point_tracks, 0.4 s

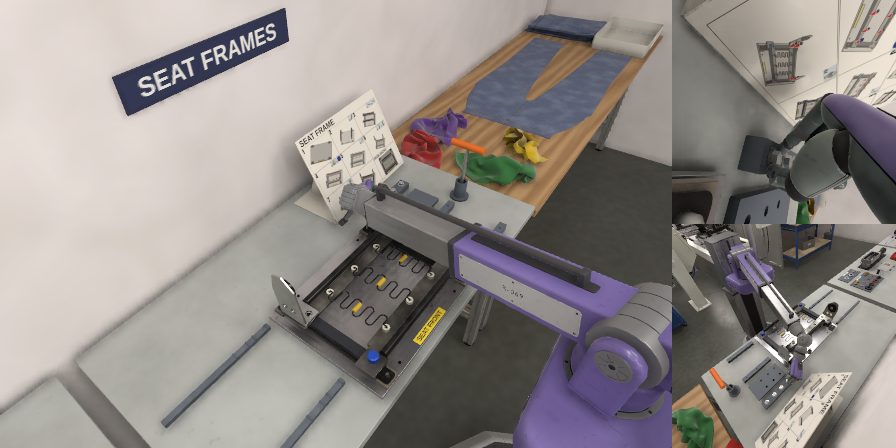R 131 -64 1480, 67 35 66, -36 -63 69, 0, tips 15 35 122, 16 62 122, 6 34 82, -8 30 74, -17 31 65. Base. Camera 999, -4 -73 -68
0: (351.3, 189.1, 1.401)
1: (375.9, 205.4, 1.473)
2: (373.3, 201.8, 1.487)
3: (0.015, 0.035, 0.122)
4: (0.016, 0.062, 0.122)
5: (0.006, 0.034, 0.082)
6: (-0.008, 0.030, 0.074)
7: (-0.017, 0.031, 0.065)
base: (0.000, 0.000, 0.000)

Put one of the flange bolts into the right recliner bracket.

0: (351.2, 186.9, 1.395)
1: (375.9, 203.4, 1.467)
2: (373.3, 199.8, 1.481)
3: (0.015, 0.039, 0.121)
4: (0.016, 0.058, 0.121)
5: (0.006, 0.033, 0.079)
6: (-0.008, 0.030, 0.069)
7: (-0.016, 0.031, 0.064)
